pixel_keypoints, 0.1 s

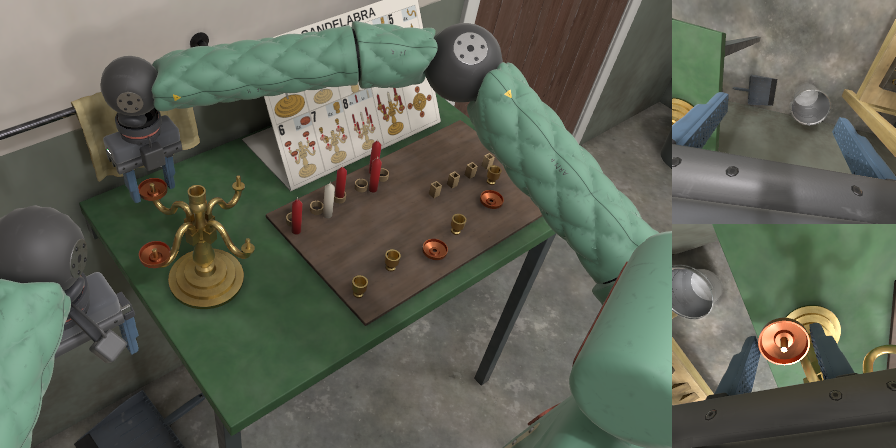R -315 -63 1174, -5 69 73, 81 -40 43, 53. L -295 167 796, -7 67 73, -78 42 -46, 110. Base. Camera 1019, 7 -67 -74

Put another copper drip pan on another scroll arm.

R306363500295458498338431501 L223623500 B500500500
